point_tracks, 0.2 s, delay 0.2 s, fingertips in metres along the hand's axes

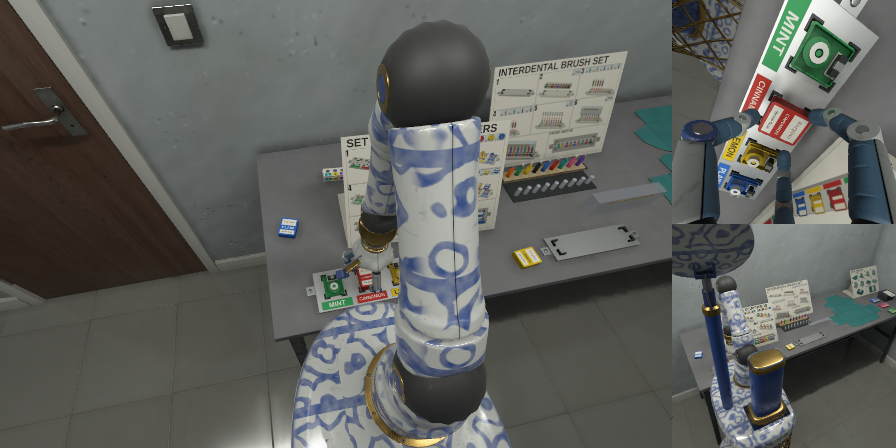R 81 119 815, 0 55 84, -18 -82 54, 63, tips 0 -39 146, 34 20 146, -34 20 147. Base. Head -10 57. Camera 798, 0 -55 -83
0: (372.5, 247.6, 0.715)
1: (371.9, 287.0, 0.793)
2: (364.1, 256.6, 0.838)
3 thumb: (0.000, -0.039, 0.146)
4 index: (0.034, 0.020, 0.146)
5 middle: (-0.034, 0.020, 0.147)
base: (0.000, 0.000, 0.000)
head: (-0.174, 0.988)

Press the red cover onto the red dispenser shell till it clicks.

0: (372.8, 248.0, 0.716)
1: (370.9, 282.6, 0.801)
2: (365.4, 261.2, 0.832)
3 thumb: (0.000, -0.027, 0.146)
4 index: (0.023, 0.013, 0.146)
5 middle: (-0.022, 0.013, 0.147)
